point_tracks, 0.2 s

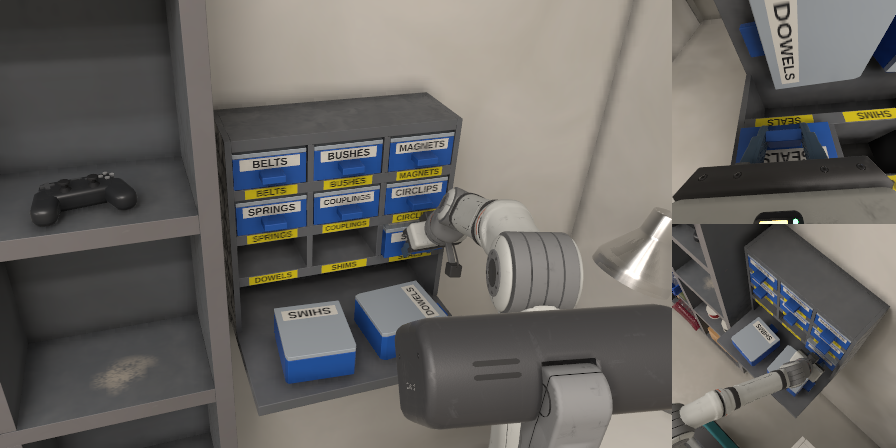R 172 53 1300, -23 34 91, -95 14 -29, 44. Base. Camera 868, 3 -86 -51
0: (438.6, 229.4, 1.191)
1: (430.3, 245.8, 1.309)
2: (402.9, 250.4, 1.291)
base: (0.000, 0.000, 0.000)

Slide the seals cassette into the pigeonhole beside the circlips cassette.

0: (435.2, 225.5, 1.203)
1: (431.3, 241.5, 1.324)
2: (396.0, 247.3, 1.300)
